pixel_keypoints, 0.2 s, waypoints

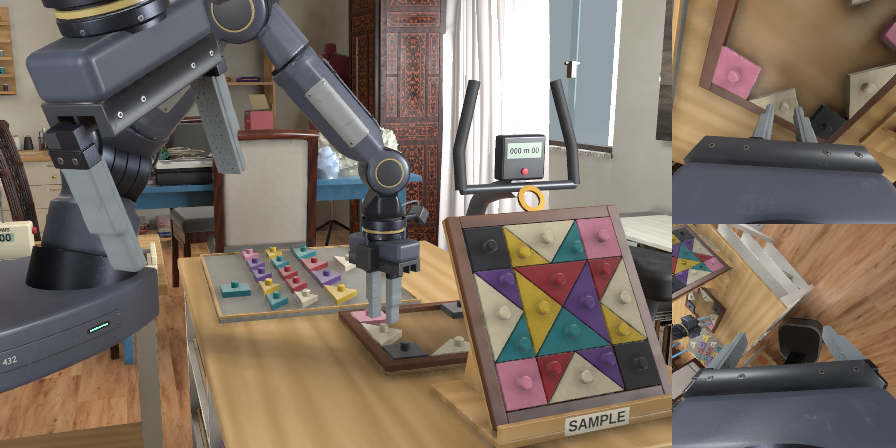R -103 -16 469, 19 84 51, -41 54 -73, 110. L 74 138 1101, 1 98 20, 65 14 -74, 28. Base. Camera 1197, -1 -98 -19

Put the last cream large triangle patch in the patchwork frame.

R281196499 L544495508555612508534602507 B500500500
